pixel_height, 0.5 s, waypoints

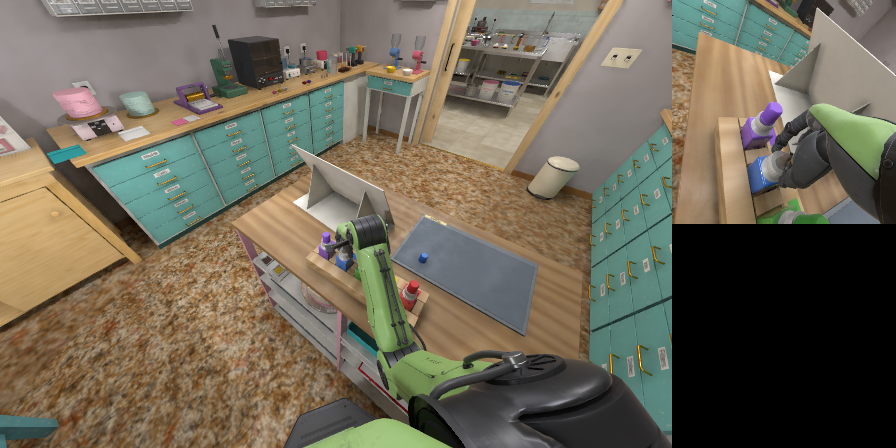R 28 550 420, 0 100 0, -21 0 98, 9, tips 3 29 125, 29 61 126, 7 45 69, -11 41 62. Base. Head -17 46. Camera 666, 0 72 70, 100 0 0

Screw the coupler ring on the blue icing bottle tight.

R344249116500500500492t516510496i489491496m500500499r500500500
